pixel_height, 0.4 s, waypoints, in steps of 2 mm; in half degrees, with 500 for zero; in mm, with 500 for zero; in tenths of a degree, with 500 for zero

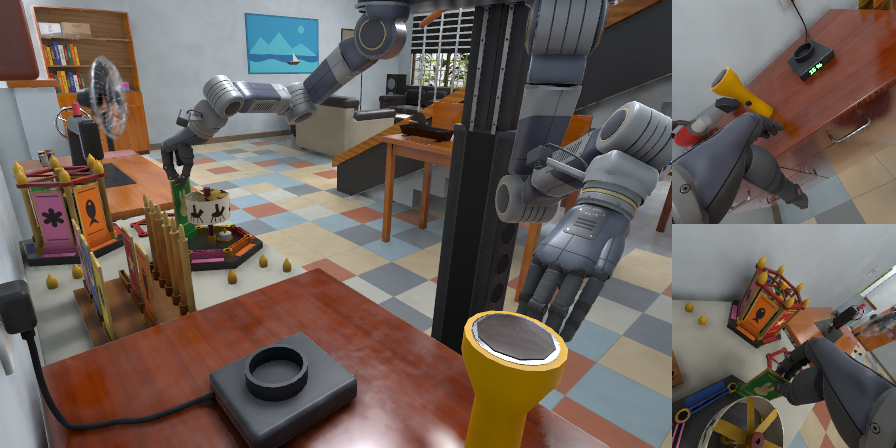R -372 266 948, -9 100 3, -94 -10 31, 0, tips 15 39 124, 23 53 125, 5 53 126, -10 43 56, -22 42 51. L 266 287 432, 0 100 0, 78 0 63, 96, tips 15 12 123, 21 -106 124, 4 -106 125, -13 -107 122, -28 -104 102. Base. Camera 1181, 0 37 93, 100 -1 0

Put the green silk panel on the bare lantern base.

R179181455500493500500t504514495i498493497m500493496r500499500l500500500 L547312447 B500500500
